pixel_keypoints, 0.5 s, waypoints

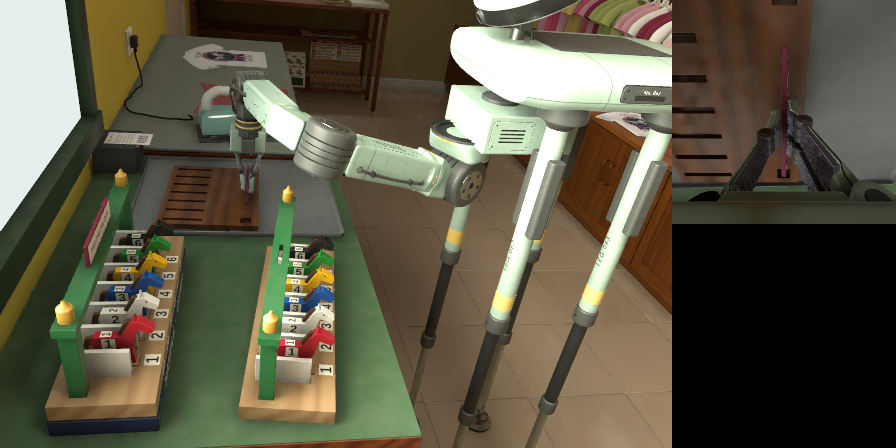R -221 -102 1385, -10 85 51, 99 3 14, 5. Base. Camera 1524, 10 -86 -50

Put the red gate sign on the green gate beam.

R409339384404414389412415389 B500500500
